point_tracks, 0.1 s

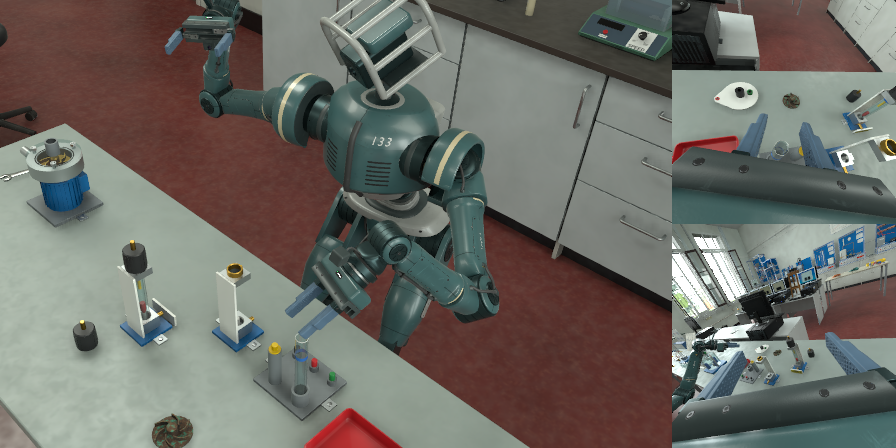R -321 -395 1616, -23 66 -72, -97 -10 23, 110. L -63 169 1251, -75 66 5, -46 -57 68, 46. Base. Camera 1151, 5 -79 -62
0: (211.9, 24.0, 1.702)
1: (219.7, 49.5, 1.601)
2: (166.5, 47.1, 1.630)
10: (350.4, 274.7, 1.245)
11: (291.1, 307.5, 1.274)
12: (306.9, 332.3, 1.229)
base: (0.000, 0.000, 0.000)

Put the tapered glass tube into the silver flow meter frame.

0: (211.9, 24.0, 1.702)
1: (219.8, 49.4, 1.601)
2: (166.6, 47.0, 1.631)
10: (349.0, 277.0, 1.248)
11: (290.4, 311.1, 1.275)
12: (307.0, 335.7, 1.231)
